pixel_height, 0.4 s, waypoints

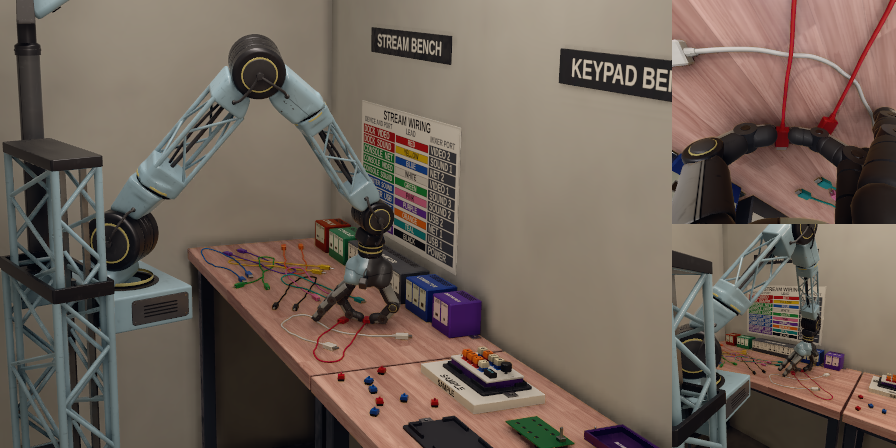R 79 810 2447, -4 99 12, -97 -7 23, 12, tips 0 -20 157, 30 117 163, 0 15 159, -30 118 163. Base. Camera 818, 0 23 97, 100 -1 0

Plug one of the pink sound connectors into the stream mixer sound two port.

R365306044500500500488t500517491i500487509m500475485r500487508 B500500500
